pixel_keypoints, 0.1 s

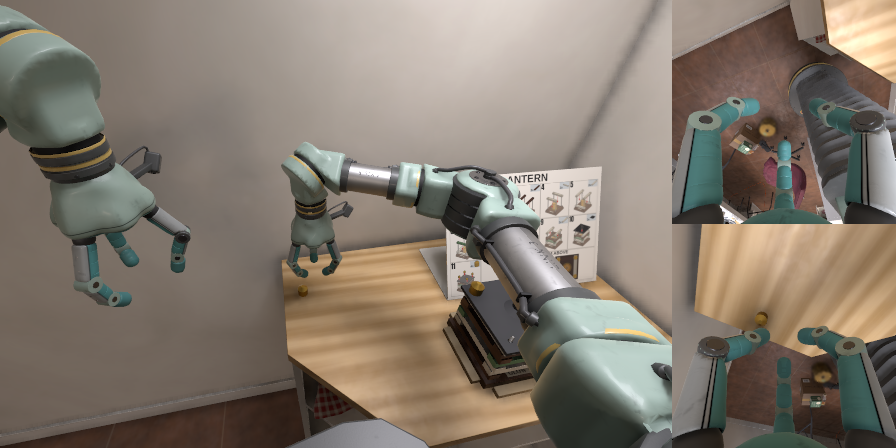R -47 94 655, 0 80 61, 12 60 -79, 37, tips 0 -27 146, 23 13 146, -23 13 147. L -256 63 389, 0 79 61, 93 -22 29, 63, tips 0 40 147, 35 -20 147, -35 -20 147. Base. Camera 604, 0 -79 -61

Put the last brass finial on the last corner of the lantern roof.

R468512548468560536476582553t500500500i500500500m501500500 L263454500343556502269583498t500501500i500500500m500500500 B500500500
